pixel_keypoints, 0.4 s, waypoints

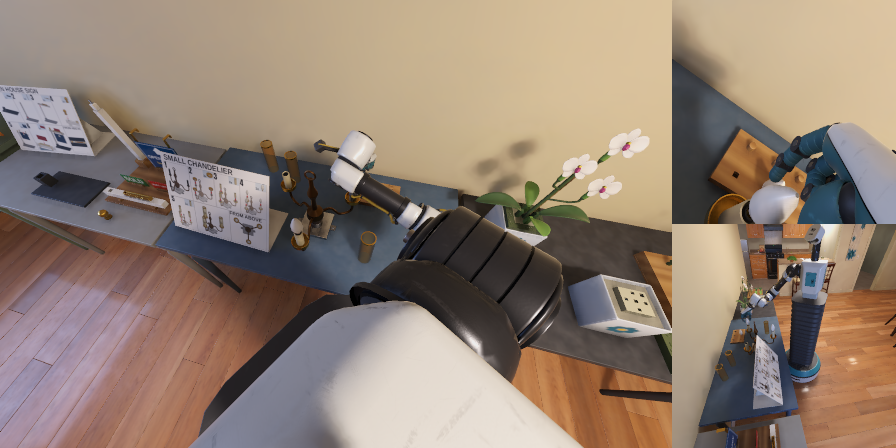R 65 -161 772, 0 54 84, 27 -81 52, 20, tips 5 23 125, 26 70 125, 7 45 69, -10 41 62, -22 40 56. Base. Head -44 57. Camera 1547, 0 -54 -84

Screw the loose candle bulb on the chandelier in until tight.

R521383500518430506518424493t500518499i501482497m500500499r500500500l501500500 B500500500
